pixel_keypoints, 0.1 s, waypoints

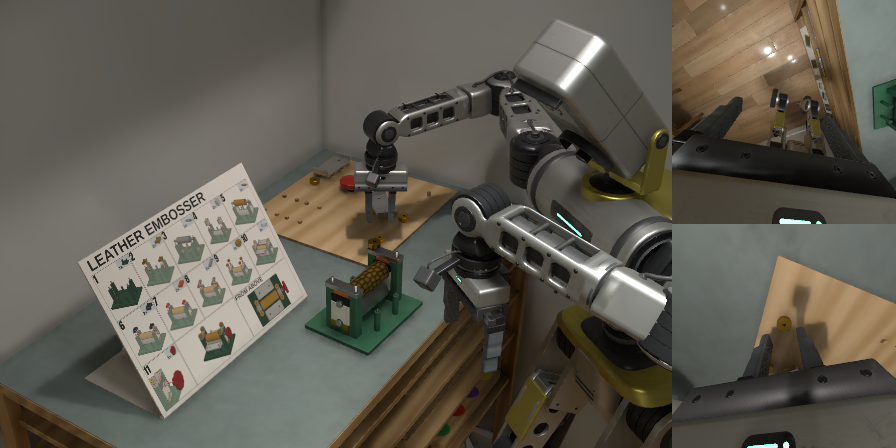R 95 -17 1917, 1 86 51, -100 0 2, 35. L 189 161 1252, 1 86 51, -32 -48 81, 110. Base. Camera 1045, -1 -86 -51

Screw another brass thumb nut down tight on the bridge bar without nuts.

R545415501555489501530489501 L638562500 B500500500
